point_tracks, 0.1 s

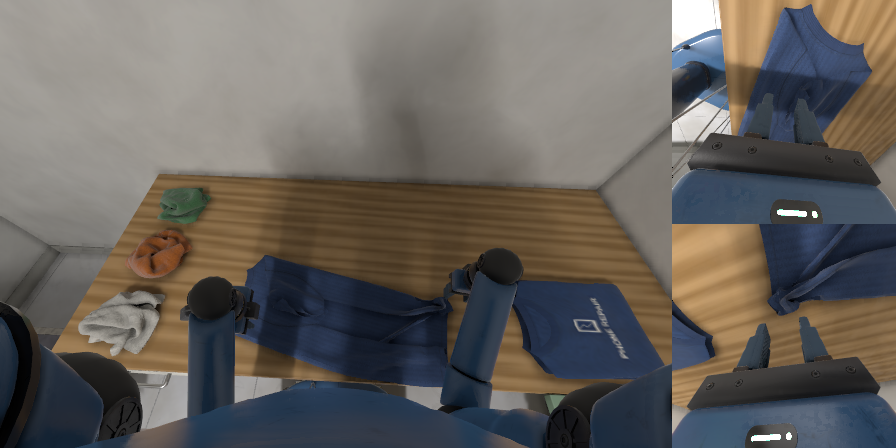R 330 192 741, 0 48 88, -98 -16 9, 43. L -216 231 677, 0 45 89, 5 -89 45, 32. Base. Head 3 54. Camera 1651, 0 -58 -81
0: (475.5, 280.5, 0.636)
1: (467.5, 295.6, 0.738)
2: (444.0, 291.3, 0.744)
10: (231.7, 307.1, 0.570)
11: (250.2, 304.9, 0.689)
12: (246.2, 326.5, 0.665)
base: (0.000, 0.000, 0.000)
head: (0.051, 0.950)

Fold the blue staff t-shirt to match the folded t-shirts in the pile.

0: (473.2, 279.6, 0.645)
1: (465.5, 293.7, 0.748)
2: (442.7, 292.9, 0.750)
head: (0.050, 0.950)
